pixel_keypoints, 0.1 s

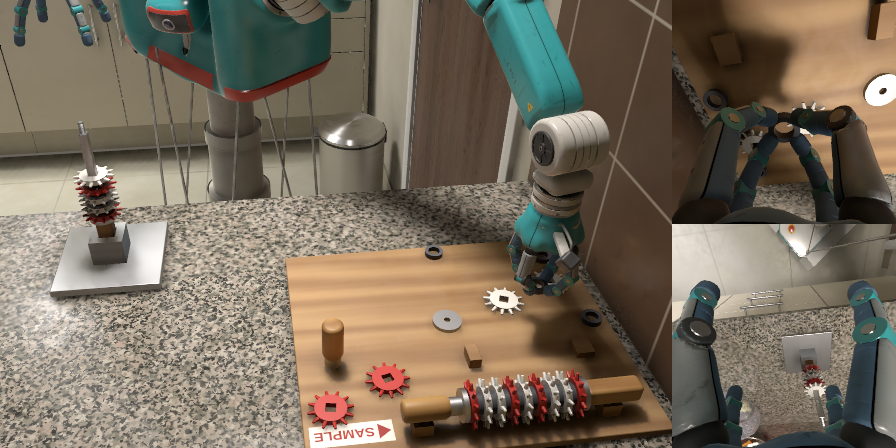R -430 -312 1089, 0 81 59, 71 41 -57, 126, tips 0 -73 123, 72 0 123, 0 72 123, -72 0 123. L 272 78 927, 1 81 59, -73 41 -54, 21, tips 0 17 122, 17 0 122, 0 -17 122, -17 0 122. Base. Camera 1568, 0 -81 -59

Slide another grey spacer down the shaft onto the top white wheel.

R210113500 L679467479661584486672572477t500488494i484501492m500516492r517501492 B500500500
